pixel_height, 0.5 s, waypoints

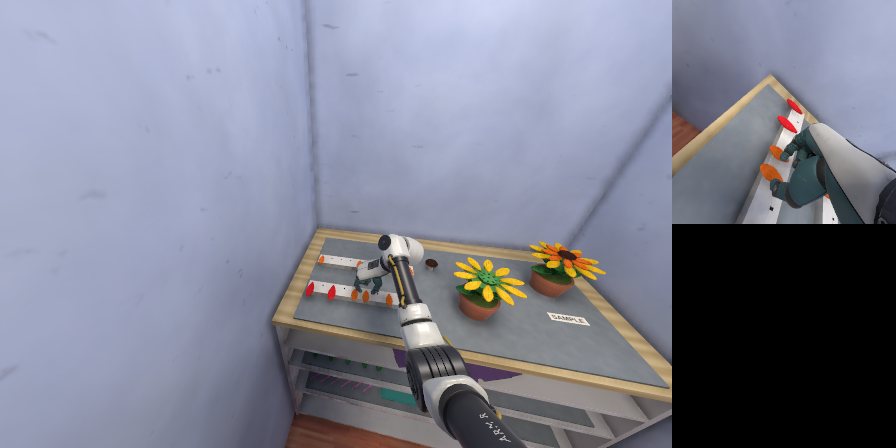R 106 605 538, 2 99 10, -98 0 20, 16, tips 15 25 124, 15 69 125, 7 44 74, -10 40 66, -21 39 59. Base. Head -10 31. Camera 678, 0 53 85, 100 0 0

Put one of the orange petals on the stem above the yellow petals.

R365295045501501499498t500501500i499499501m500500500r500500500l500500500 B500500500 E500500
